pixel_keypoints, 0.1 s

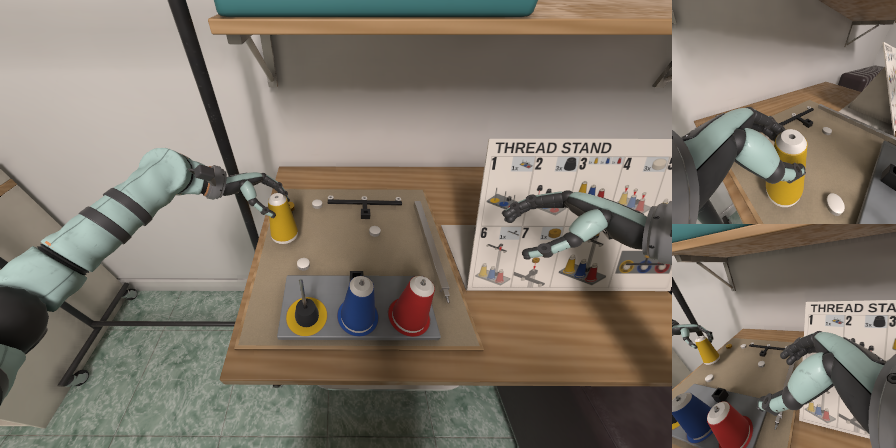R 257 11 367, -76 40 51, 11 -71 70, 60, tips 13 3 105, 18 75 105, 3 76 105. L -124 -39 565, 70 68 23, -41 65 -64, 38, tips 12 -14 104, 17 -64 105, 3 -66 105. Base. Head 0 31. Camera 1273, 0 -70 -71

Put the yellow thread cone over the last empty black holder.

R799451499696546494673480503t500500499i500501501m500500500 L395401411435480417448461404t501487497i500508499m500506499 B500500500
